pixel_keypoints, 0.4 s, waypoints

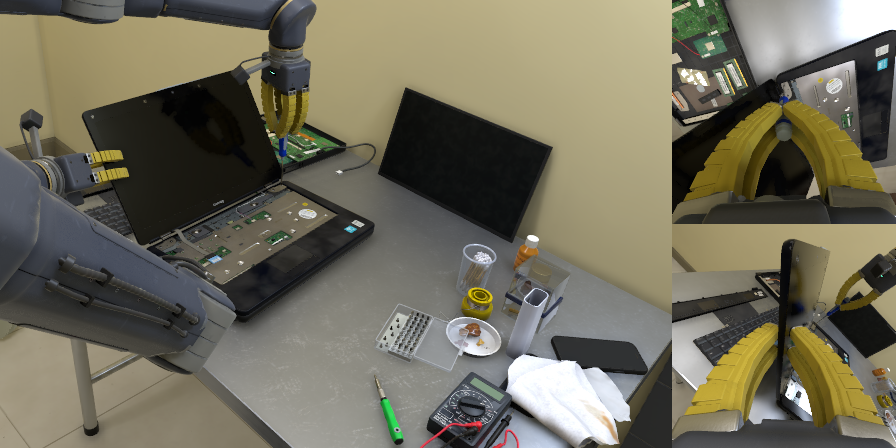R -378 -96 1060, 32 -21 92, 91 -22 -36, 10. L -105 -183 1243, -8 82 57, 61 49 -62, 0. Camera 1428, 11 -84 -54

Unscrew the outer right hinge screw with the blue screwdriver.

R228429499272416499284411501 L449276500451366498443358501
